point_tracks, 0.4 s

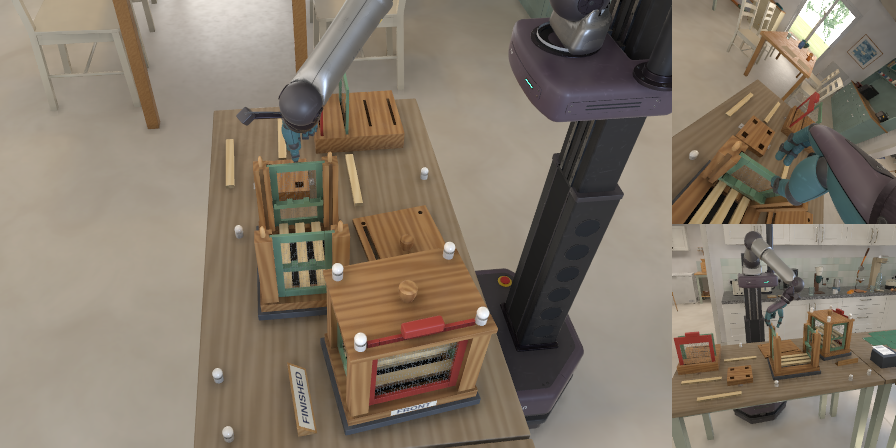R -89 -157 1298, 1 66 75, -13 -74 66, 22, tips 15 28 124, 24 65 126, 6 65 126, -10 41 63, -22 40 57. Base. Camera 1915, 0 -70 -72
0: (289.5, 103.8, 1.208)
1: (294.2, 155.9, 1.284)
2: (292.5, 143.0, 1.311)
3: (0.015, 0.028, 0.124)
4: (0.024, 0.065, 0.126)
5: (0.006, 0.065, 0.126)
6: (-0.010, 0.041, 0.063)
7: (-0.022, 0.040, 0.057)
base: (0.000, 0.000, 0.000)

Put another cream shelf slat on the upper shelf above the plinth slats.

0: (289.2, 102.7, 1.206)
1: (294.0, 154.9, 1.282)
2: (292.3, 142.1, 1.309)
5: (0.006, 0.066, 0.126)
6: (-0.010, 0.040, 0.066)
7: (-0.021, 0.040, 0.059)
